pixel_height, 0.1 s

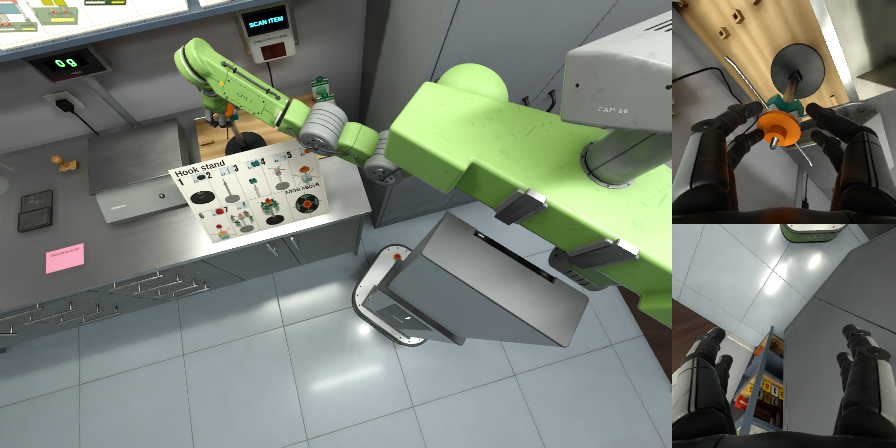R 828 889 514, 0 100 0, -81 0 58, 126, tips 18 -74 147, 18 74 147, -18 74 147, -18 -74 147. L -344 770 609, -12 96 24, -33 19 -92, 47, tips 18 31 147, 18 -32 147, -18 -32 147, -18 42 147. Base. Camera 1032, -2 95 31, 100 2 0

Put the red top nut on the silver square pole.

R601155142500500500500 L227111263500500500499t500500500i500500500m500500500r500490500 B500500500
